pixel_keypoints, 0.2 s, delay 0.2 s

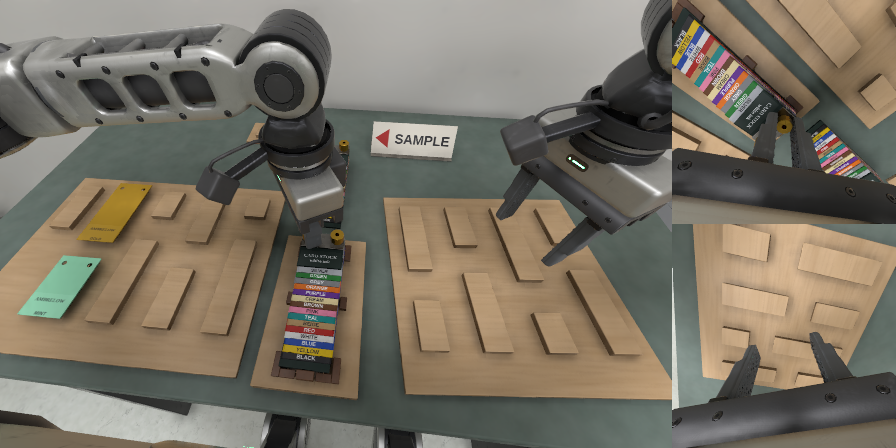R 222 8 331, 0 62 79, -40 -72 57, 60. L -35 10 385, 0 62 78, -41 -71 57, 17. Base. Head 6 52. Camera 376, 0 -62 -78

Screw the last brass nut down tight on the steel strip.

R770377501722550500667473500 L462403498465489510478532489 B500500500
